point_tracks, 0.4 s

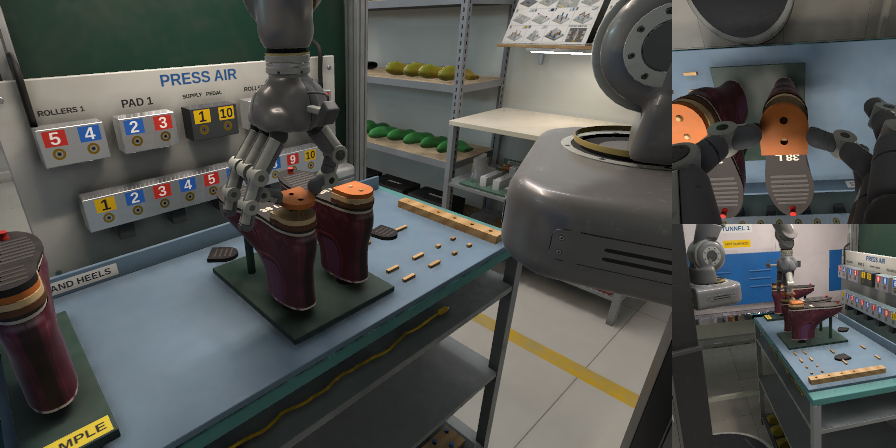R -61 -43 655, 2 91 42, -83 25 -50, 45, tips 0 -35 159, 30 95 176, 0 33 160, -30 95 176. Base. Camera 479, -2 -91 -42
0: (290.1, 115.1, 0.605)
1: (313.1, 190.4, 0.672)
2: (275.9, 199.6, 0.639)
3: (0.000, -0.035, 0.159)
4: (0.030, 0.095, 0.176)
5: (0.000, 0.033, 0.160)
6: (-0.030, 0.095, 0.176)
base: (0.000, 0.000, 0.000)

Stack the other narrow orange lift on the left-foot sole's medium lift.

0: (287.3, 116.7, 0.611)
1: (308.3, 193.3, 0.669)
2: (279.9, 200.5, 0.643)
3: (0.000, -0.016, 0.150)
5: (0.000, 0.004, 0.146)
6: (-0.030, 0.096, 0.175)
